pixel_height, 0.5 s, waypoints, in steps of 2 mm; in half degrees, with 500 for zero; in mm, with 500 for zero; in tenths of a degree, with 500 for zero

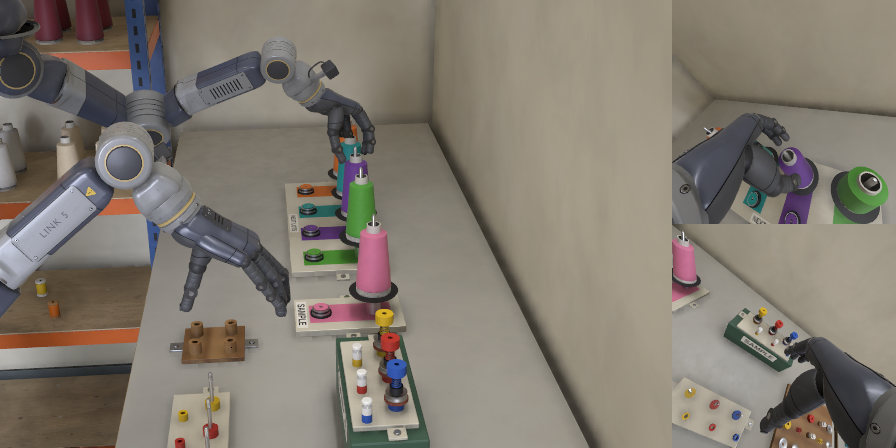R -138 606 1102, 0 100 0, 100 0 7, 96, tips 15 -12 123, 21 106 124, 4 106 125, -13 107 122, -28 104 102. L 27 671 1814, 23 95 -23, -71 1 -70, 53, tips 15 -13 124, 24 -80 125, 6 -81 125, -10 -40 62, -22 -40 55. Base. Camera 1693, -1 41 91, 100 1 0

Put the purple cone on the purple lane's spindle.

R232300543t500500500 L318121543500500500501t500500500i499499500m500500500r500500503l501502503 B500500500
